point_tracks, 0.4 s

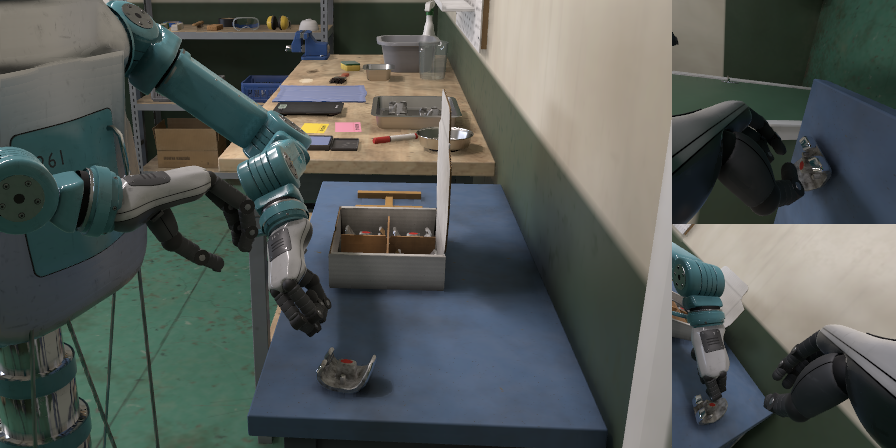R -117 26 795, 50 67 54, 72 -68 17, 19, tips 15 30 125, 21 64 126, 4 64 125. L -14 132 960, 57 81 14, 20 -30 93, 6, tips 18 -32 107, 18 -62 108, 7 -43 74. Base. Camera 1400, -1 -94 -34
0: (152.4, 166.4, 0.731)
1: (210.9, 260.1, 0.792)
2: (238.0, 235.3, 0.799)
3: (0.015, 0.030, 0.125)
4: (0.021, 0.064, 0.126)
5: (0.004, 0.064, 0.125)
10: (269.3, 250.5, 0.943)
11: (325.8, 322.3, 0.972)
12: (321.5, 330.9, 0.948)
13: (0.018, -0.032, 0.107)
14: (0.018, -0.062, 0.108)
15: (0.007, -0.043, 0.074)
base: (0.000, 0.000, 0.000)

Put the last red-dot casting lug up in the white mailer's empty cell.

0: (152.3, 166.7, 0.730)
1: (211.0, 260.3, 0.792)
2: (238.0, 235.4, 0.799)
3: (0.015, 0.030, 0.124)
10: (268.0, 256.1, 0.932)
11: (324.9, 329.2, 0.960)
12: (318.9, 338.8, 0.936)
